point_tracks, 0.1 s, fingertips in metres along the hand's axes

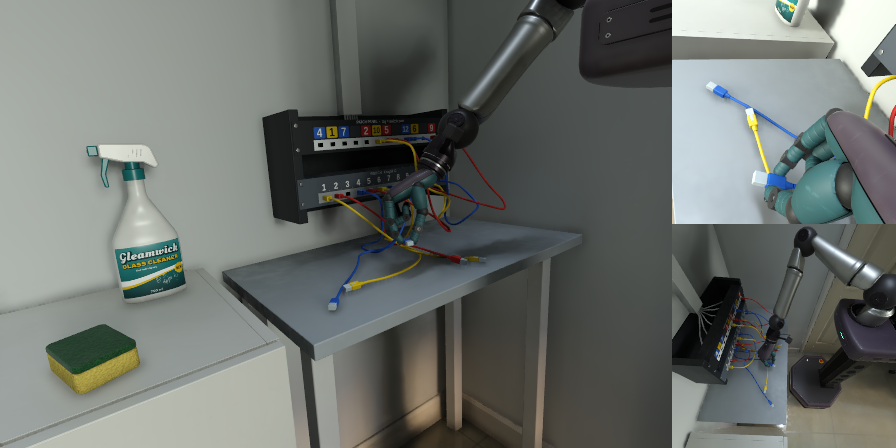R 134 26 681, 5 100 -9, -99 6 15, 3, tips 16 34 124, 16 58 125, 7 45 62, -10 43 56, -21 41 51. Base. Camera 1031, -8 -98 -20
0: (401.1, 174.8, 0.692)
1: (411.1, 236.1, 0.679)
2: (399.1, 236.7, 0.683)
3 thumb: (0.016, 0.034, 0.124)
4 index: (0.016, 0.058, 0.125)
5 middle: (0.007, 0.045, 0.062)
6 ring: (-0.010, 0.043, 0.056)
7 little: (-0.021, 0.041, 0.051)
base: (0.000, 0.000, 0.000)

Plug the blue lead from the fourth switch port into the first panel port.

0: (399.7, 157.6, 0.688)
1: (403.3, 219.4, 0.676)
2: (393.0, 219.3, 0.684)
3 thumb: (0.017, 0.046, 0.120)
4 index: (0.018, 0.045, 0.120)
7 little: (-0.021, 0.042, 0.050)
